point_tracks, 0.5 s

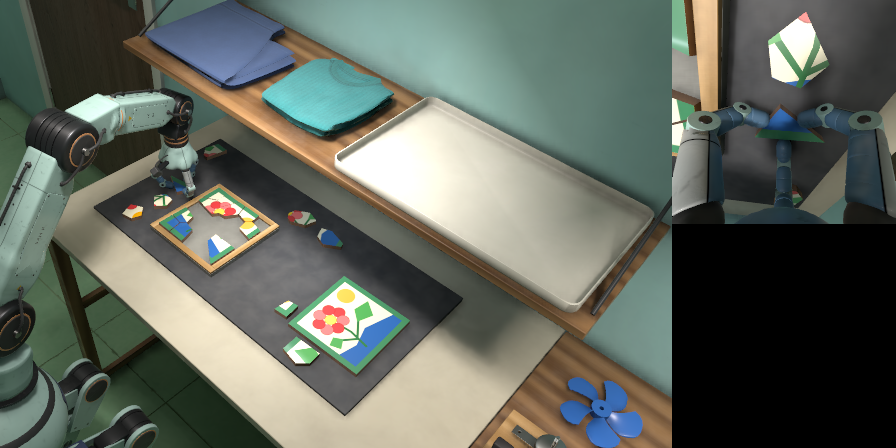R -403 -95 1750, -8 72 69, -57 -60 56, 35, tips 0 -26 133, 22 13 133, -22 12 133. Base. Camera 1178, 7 -72 -69
0: (176.6, 149.9, 1.667)
1: (185.1, 192.6, 1.734)
2: (175.9, 180.7, 1.765)
3: (0.000, -0.026, 0.133)
4: (0.022, 0.013, 0.133)
5: (-0.022, 0.012, 0.133)
base: (0.000, 0.000, 0.000)

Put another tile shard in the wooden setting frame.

0: (176.5, 149.8, 1.667)
1: (183.5, 190.4, 1.740)
2: (177.4, 182.6, 1.760)
3: (0.000, -0.018, 0.128)
4: (0.009, 0.005, 0.126)
5: (-0.009, 0.006, 0.126)
